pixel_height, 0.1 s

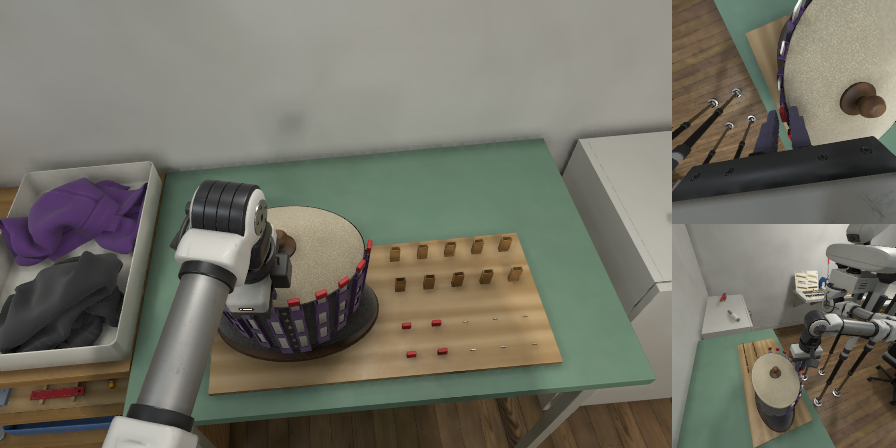R -131 621 339, 1 100 8, 4 -8 100, 16. Base. Camera 868, -4 79 61, 100 6 0

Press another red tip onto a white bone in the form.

R270291276500500500506 B500500500
